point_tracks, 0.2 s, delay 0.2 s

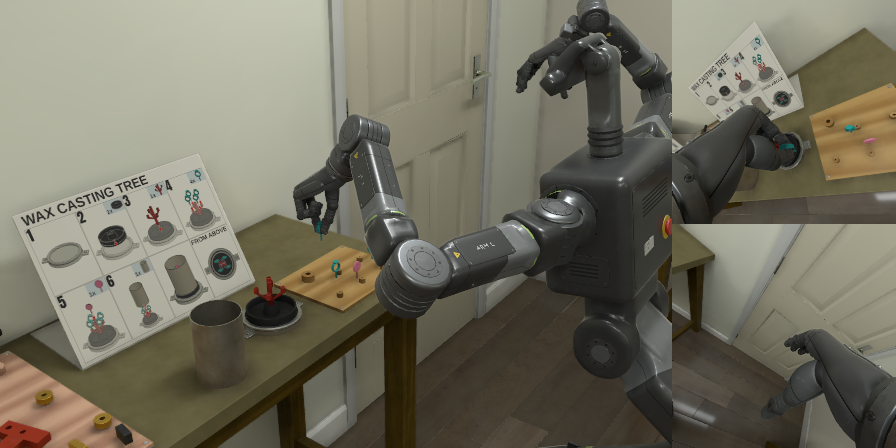R 512 -331 1917, 4 91 41, -78 -23 58, 96, tips 15 -12 123, 21 106 124, 4 106 125, -13 107 122, -28 104 102. L -32 5 1491, 3 91 40, 90 14 -40, 0, tips 15 -38 125, 17 -52 126, 7 -43 71, -9 -40 63, -21 -40 57. Base. Camera 787, -4 -91 -41
0: (544.4, 41.4, 1.868)
1: (563.1, 93.1, 1.884)
2: (519.3, 87.1, 1.951)
3: (0.015, -0.012, 0.123)
4: (0.021, 0.106, 0.124)
5: (0.004, 0.106, 0.125)
6: (-0.013, 0.107, 0.122)
7: (-0.028, 0.104, 0.102)
10: (316.0, 167.1, 1.443)
11: (323.3, 226.3, 1.487)
12: (314.1, 224.8, 1.495)
13: (0.015, -0.038, 0.125)
14: (0.017, -0.052, 0.126)
15: (0.007, -0.043, 0.071)
16: (-0.009, -0.040, 0.063)
17: (-0.021, -0.040, 0.057)
base: (0.000, 0.000, 0.000)

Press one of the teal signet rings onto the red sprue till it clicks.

10: (271.7, 163.1, 1.411)
11: (280.5, 224.3, 1.453)
12: (271.6, 222.6, 1.462)
13: (0.015, -0.042, 0.124)
14: (0.017, -0.048, 0.125)
16: (-0.010, -0.040, 0.063)
